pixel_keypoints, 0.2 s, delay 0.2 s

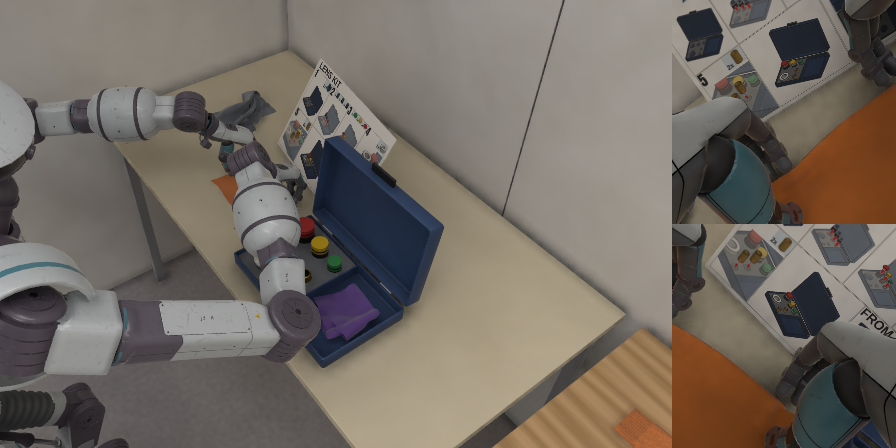R -147 -60 1771, -2 70 71, 69 -50 52, 36, tips 22 30 153, 30 86 155, 6 86 154. L -275 -165 1869, -2 69 72, -87 35 -36, 36, tips 21 -30 153, 30 -86 154, 6 -86 154. Base. Camera 1263, 2 -70 -72

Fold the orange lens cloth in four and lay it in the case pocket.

R443408490434469487454449494t500488500i500512500m500513500 L401356492392412491418399495t500512500i500488500m500488500 B500500500
